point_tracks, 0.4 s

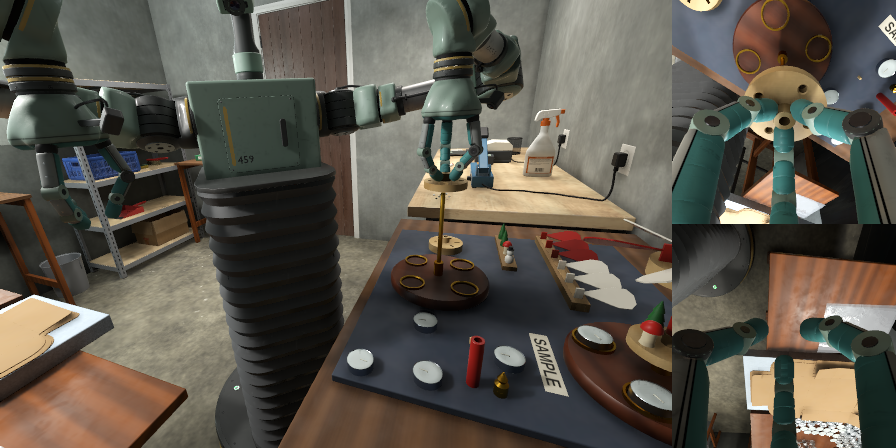R -336 -15 411, 6 94 35, -72 28 -63, 31, tips 0 -23 146, 20 12 147, -20 12 146. L 195 -92 533, 6 94 35, 72 20 -67, 13, tips 0 15 146, 13 -7 146, -12 -7 146. Base. Camera 352, -6 -94 -35
0: (55.9, 119.7, 0.369)
1: (111.5, 207.7, 0.427)
2: (65.5, 217.2, 0.395)
3: (0.000, -0.023, 0.146)
4: (0.020, 0.012, 0.147)
5: (-0.020, 0.012, 0.146)
10: (449.9, 98.2, 0.492)
11: (454.0, 172.0, 0.522)
12: (436.2, 170.4, 0.544)
13: (0.000, 0.015, 0.146)
14: (0.013, -0.007, 0.146)
15: (-0.012, -0.007, 0.146)
base: (0.000, 0.000, 0.000)

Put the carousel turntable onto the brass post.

0: (55.7, 119.6, 0.369)
1: (111.2, 207.7, 0.427)
2: (65.4, 217.2, 0.395)
4: (0.020, 0.012, 0.146)
5: (-0.021, 0.013, 0.147)
10: (447.9, 110.2, 0.500)
11: (448.6, 181.7, 0.536)
12: (438.0, 180.4, 0.549)
13: (0.000, 0.009, 0.143)
14: (0.005, -0.003, 0.142)
15: (-0.005, -0.002, 0.142)
